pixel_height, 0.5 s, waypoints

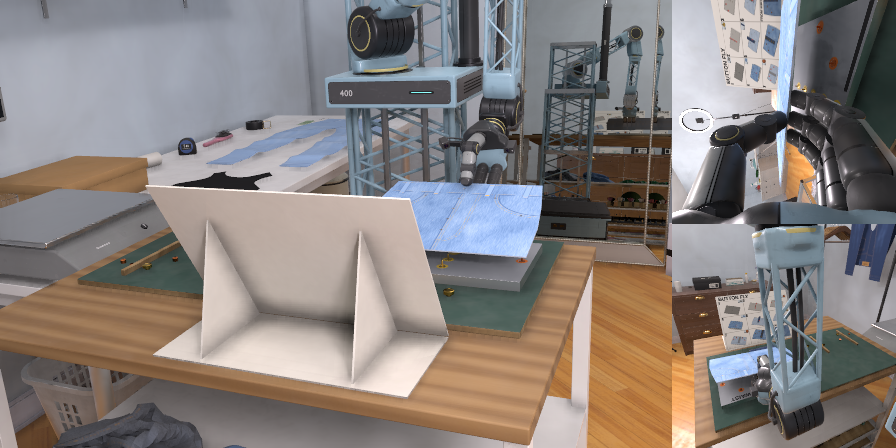R 238 375 1467, -41 35 -84, 15 94 31, 0, tips 0 -7 171, 30 13 177, 0 12 177, -30 12 177. Base. Camera 520, -2 29 96, 100 7 0

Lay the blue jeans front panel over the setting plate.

R467184139499497500500t500518490i500489495m500488495r500487494 B500500500
